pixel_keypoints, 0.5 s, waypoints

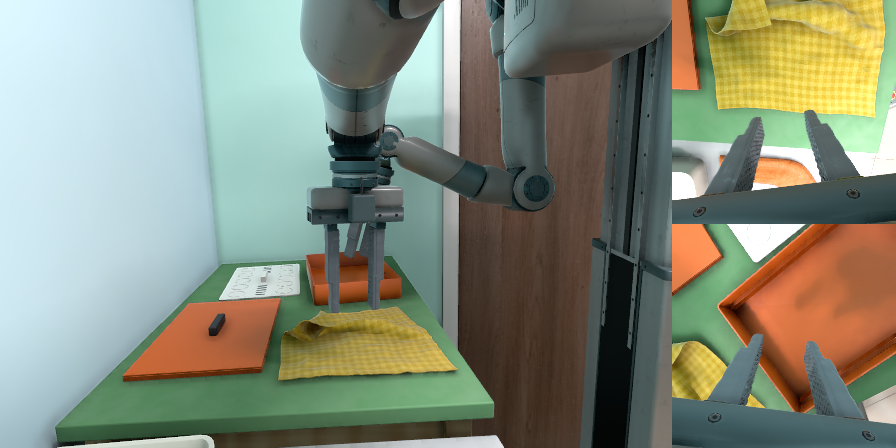R 50 64 891, -24 96 16, 61 2 79, 48. L 26 112 556, 0 99 15, 97 -4 22, 48. Base. Camera 313, -4 -99 -16

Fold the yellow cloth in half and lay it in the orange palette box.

R507471338483560348515563317 L521493499543611498498617500 B500500500
